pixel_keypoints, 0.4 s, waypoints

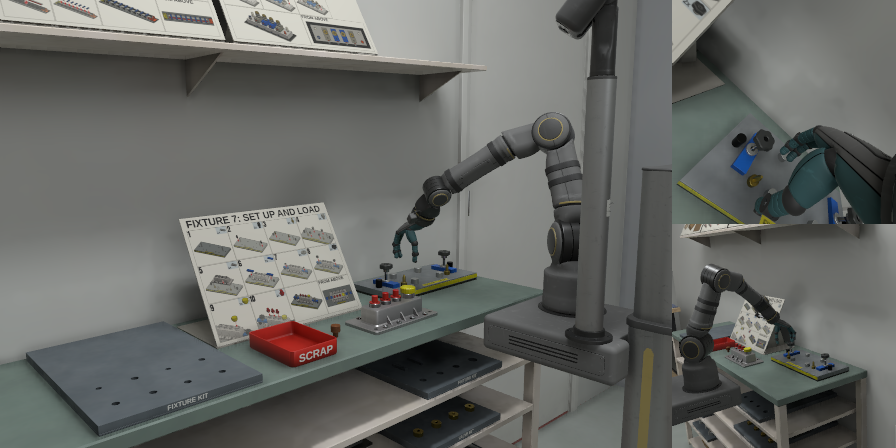R 194 89 1682, 1 99 16, -55 -12 82, 58, tips 13 4 105, 18 76 106, 4 75 105. Base. Camera 463, -1 -99 -16

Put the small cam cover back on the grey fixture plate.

R554497401567572397541562407t500491500i500508500m500509500 B500500500
